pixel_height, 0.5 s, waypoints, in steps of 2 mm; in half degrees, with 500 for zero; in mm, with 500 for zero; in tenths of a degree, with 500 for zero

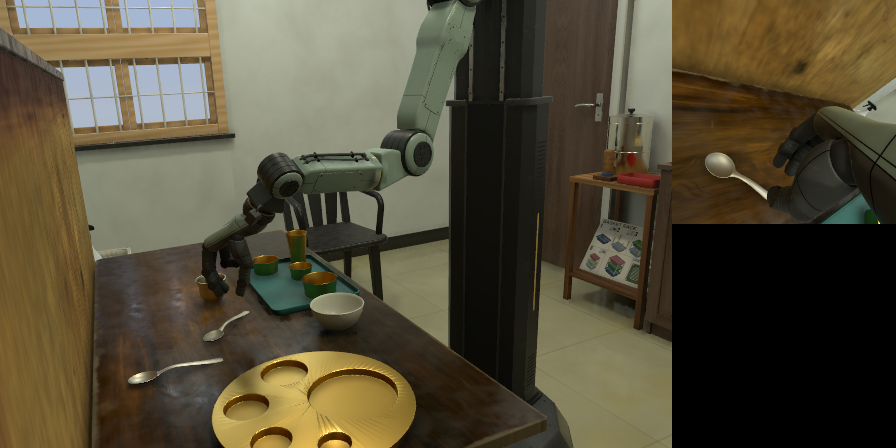R -237 385 997, 0 100 0, -94 0 34, 24, tips 19 35 148, 30 78 150, 8 78 150, -13 48 80. Base. Camera 1185, -1 25 97, 100 5 0

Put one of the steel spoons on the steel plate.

R230318368500500500499t500500501i500500500m500500500r500500500
